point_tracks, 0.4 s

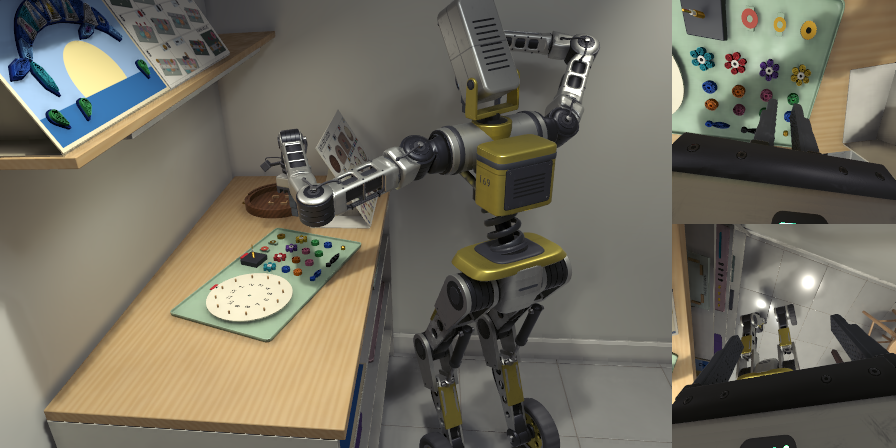R 465 -378 1890, 7 90 44, 93 -22 30, 110. L -109 -40 1700, 7 90 44, 52 -41 75, 18. Base. Camera 823, -7 -90 -44
0: (481.7, 66.8, 1.837)
1: (462.7, 108.0, 1.870)
2: (497.5, 101.6, 1.909)
10: (292.9, 170.2, 1.647)
11: (300.9, 206.6, 1.714)
12: (293.4, 211.7, 1.686)
base: (0.000, 0.000, 0.000)

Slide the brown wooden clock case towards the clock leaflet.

0: (482.1, 66.6, 1.836)
1: (463.1, 107.9, 1.869)
2: (497.9, 101.4, 1.908)
10: (292.9, 170.1, 1.648)
11: (300.9, 206.5, 1.715)
12: (293.5, 211.6, 1.687)
base: (0.040, 0.001, 0.048)
